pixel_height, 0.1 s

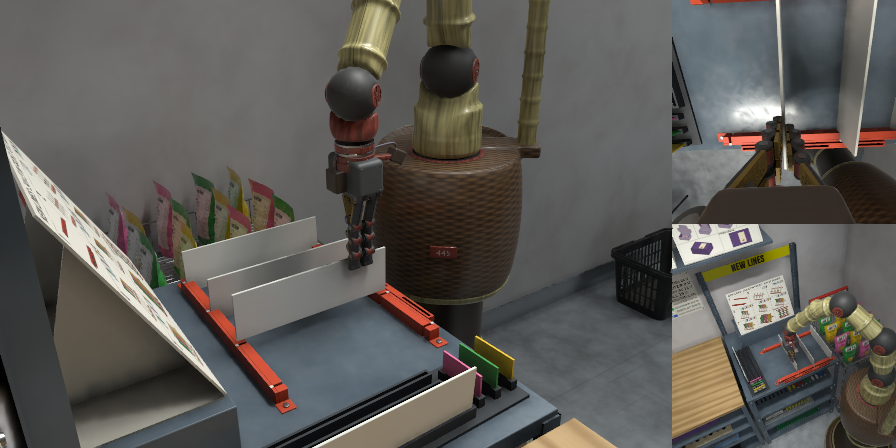R 22 486 968, 1 100 0, -53 0 85, 3. Base. Camera 600, -1 40 92, 100 3 0

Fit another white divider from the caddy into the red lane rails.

R358255113500500500497 B500500500
